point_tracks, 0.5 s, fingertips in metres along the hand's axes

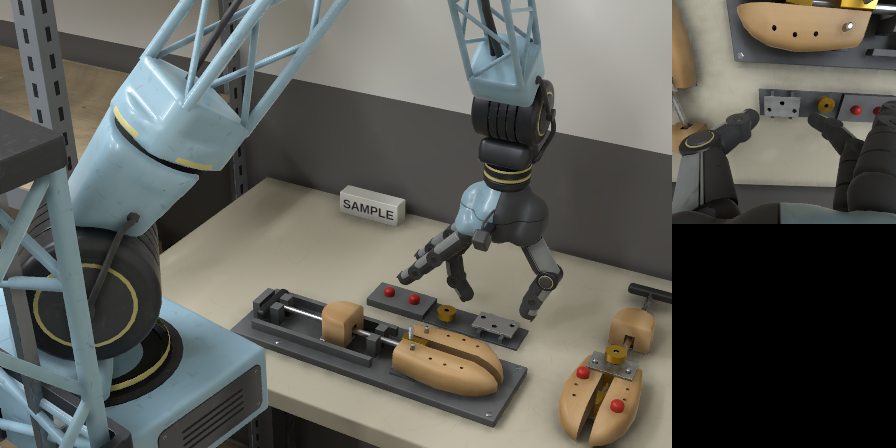R 219 98 1309, 1 87 50, -87 -24 43, 67, tips 0 -46 176, 30 123 159, 0 44 178, -30 125 157. Camera 795, -1 -87 -49
0: (502.3, 218.3, 1.249)
1: (526.1, 303.3, 1.290)
2: (466.1, 286.3, 1.328)
3 thumb: (0.000, -0.046, 0.176)
4 index: (0.030, 0.123, 0.159)
5 middle: (0.000, 0.044, 0.178)
6 ring: (-0.030, 0.125, 0.157)

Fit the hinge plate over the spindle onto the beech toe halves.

0: (501.6, 232.1, 1.258)
1: (515.4, 313.9, 1.304)
2: (473.4, 301.5, 1.331)
3 thumb: (0.000, -0.036, 0.175)
5 middle: (0.000, 0.031, 0.177)
6 ring: (-0.030, 0.122, 0.159)
